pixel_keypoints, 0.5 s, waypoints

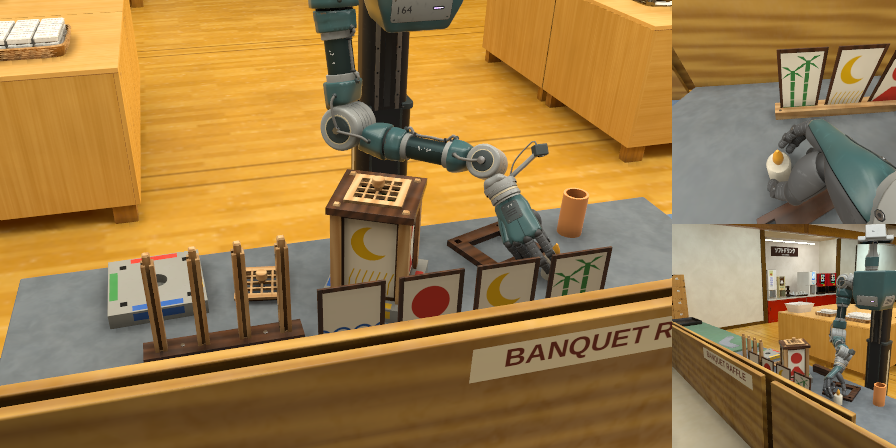R 419 63 1358, 61 72 33, -13 50 -86, 48, tips 15 16 124, 24 80 126, 6 80 125, -10 40 65, -21 40 59. Base. Camera 800, 0 -86 -51

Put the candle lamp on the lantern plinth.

R681481501711537496715559506t500506500i500490500m500491500r500500501l501499501 B500499500
